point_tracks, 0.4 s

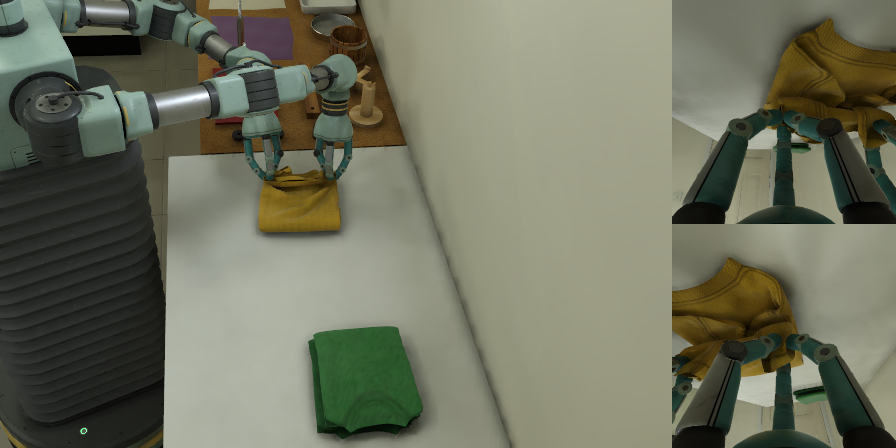R -10 -121 1713, -5 90 43, 76 31 -57, 3, tips 0 -12 147, 7 5 148, -7 3 147. L -160 -120 1701, 13 96 23, 68 -26 69, 2, tips 0 9 147, 8 -5 148, -8 -5 148. Base. Camera 1995, 6 -70 -71
0: (332.9, 123.8, 1.660)
1: (327.0, 170.8, 1.719)
2: (334.3, 173.5, 1.706)
3: (0.000, -0.012, 0.147)
4: (0.007, 0.005, 0.148)
5: (-0.007, 0.003, 0.147)
10: (259.6, 121.7, 1.674)
11: (270.9, 171.3, 1.709)
12: (263.9, 173.3, 1.693)
13: (0.000, 0.009, 0.147)
14: (0.008, -0.005, 0.148)
15: (-0.008, -0.005, 0.148)
base: (0.000, 0.000, 0.000)

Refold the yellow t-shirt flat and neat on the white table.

0: (332.0, 123.5, 1.680)
1: (325.2, 169.8, 1.741)
2: (335.5, 173.3, 1.722)
3: (0.000, 0.006, 0.137)
4: (-0.017, -0.009, 0.130)
5: (0.015, -0.009, 0.131)
10: (259.5, 121.4, 1.693)
11: (272.4, 170.3, 1.729)
12: (262.3, 172.9, 1.707)
13: (0.000, -0.009, 0.137)
14: (-0.014, 0.008, 0.132)
15: (0.015, 0.009, 0.132)
